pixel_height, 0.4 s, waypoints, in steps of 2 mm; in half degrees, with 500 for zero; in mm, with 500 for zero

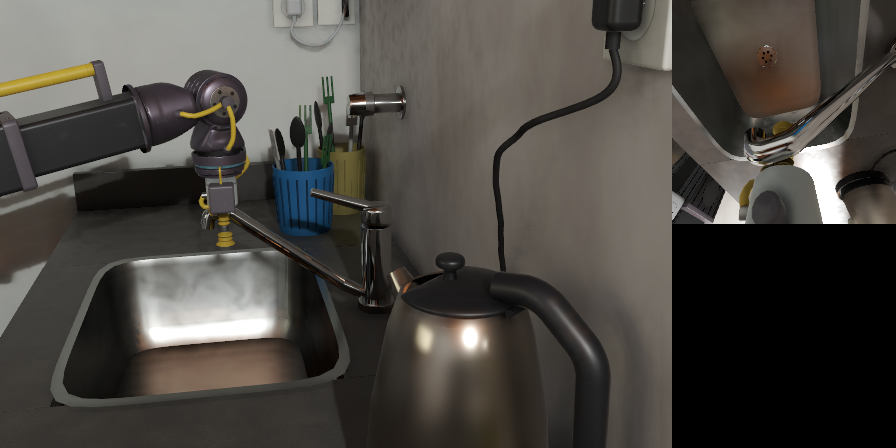R -155 327 948, 0 100 0, 99 0 15, 40. Camera 1348, -1 31 95, 100 2 0

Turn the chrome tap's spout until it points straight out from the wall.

R220227527
